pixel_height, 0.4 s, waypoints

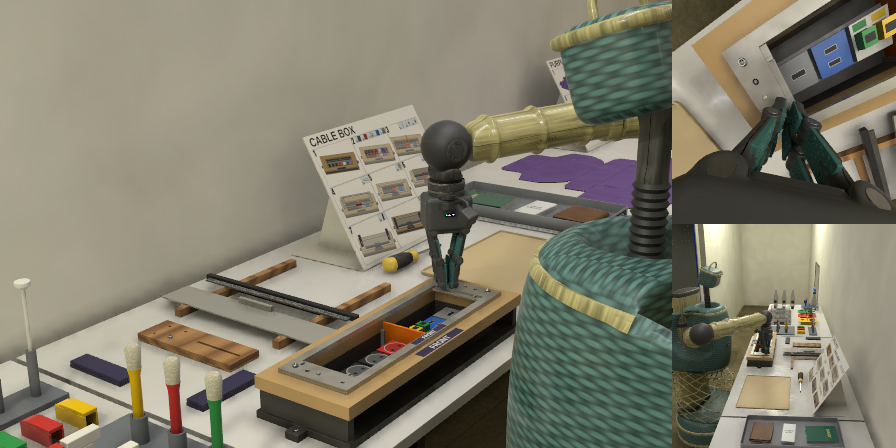R 180 604 1600, 1 100 -1, -99 1 -14, 7. Base. Camera 698, -1 30 95, 100 2 0

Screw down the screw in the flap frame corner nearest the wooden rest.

R440273094501589499493 B500500500
